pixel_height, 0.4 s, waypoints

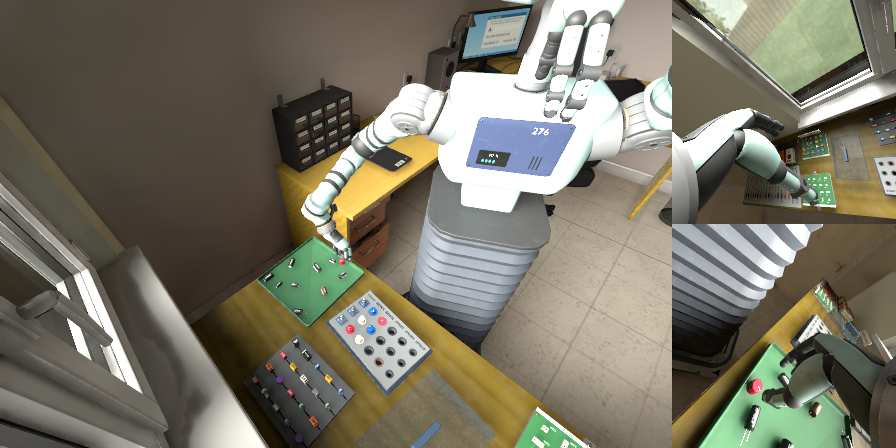R -19 821 674, 0 100 0, 70 0 -71, 24, tips 12 14 105, 13 65 105, 5 36 62. L 218 135 330, 0 100 0, 30 0 95, 81, tips 13 10 103, 18 -89 104, 3 -90 105. Base. Camera 875, -3 70 71, 100 5 0

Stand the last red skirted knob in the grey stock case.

R340254050500504500501t500500500i500500500m500500500 L549087740 B500500500
